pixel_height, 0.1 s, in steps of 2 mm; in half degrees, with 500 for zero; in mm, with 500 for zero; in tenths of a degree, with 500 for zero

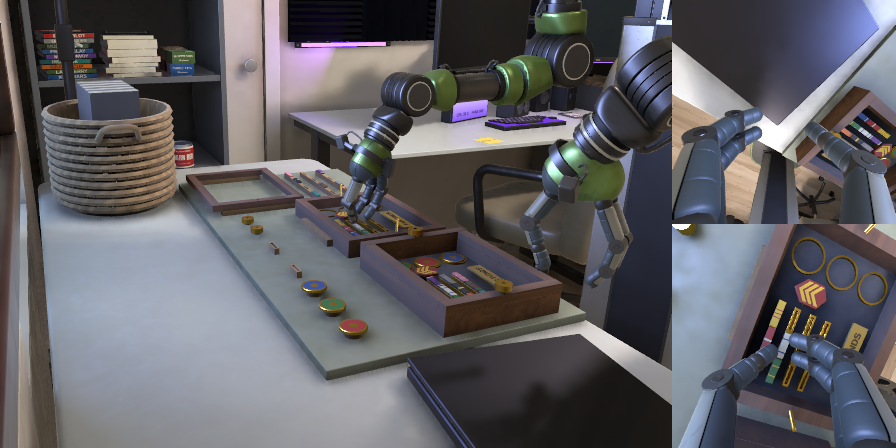R 51 386 1171, -15 95 28, 62 -13 77, 13, tips 0 -15 146, 12 14 147, -12 15 147. L 290 308 741, 0 100 0, -81 0 59, 47, tips 0 32 145, 12 -32 147, -12 -32 147. Base. Camera 1196, 1 33 94, 100 -2 0

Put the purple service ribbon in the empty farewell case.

R356194417508499502500t500500500i500500499m500500500 L569264444500500500501t500500500i500500501m500500501 B500500500
